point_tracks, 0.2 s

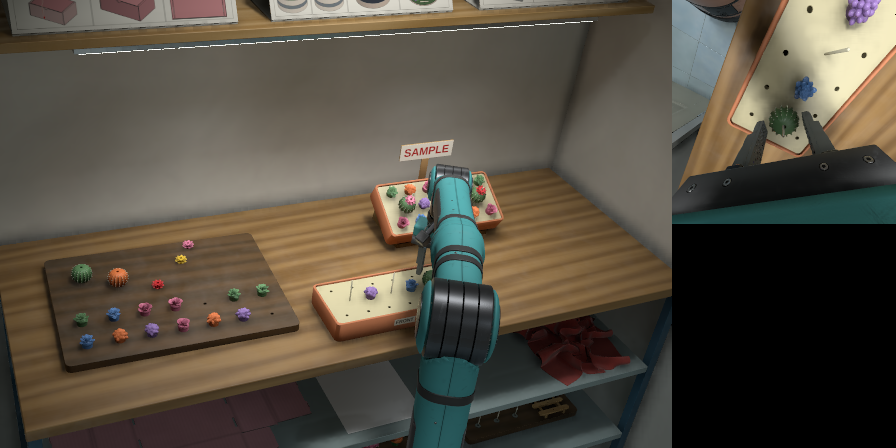R 215 107 1927, -10 84 54, -92 -28 26, 49. Base. Camera 1190, 10 -84 -54
0: (440.7, 226.3, 1.862)
1: (446.9, 276.0, 1.918)
2: (417.1, 266.8, 1.936)
base: (0.000, 0.000, 0.000)

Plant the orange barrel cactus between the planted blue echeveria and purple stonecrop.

0: (438.5, 205.6, 1.832)
1: (446.2, 257.1, 1.887)
2: (413.3, 247.2, 1.907)
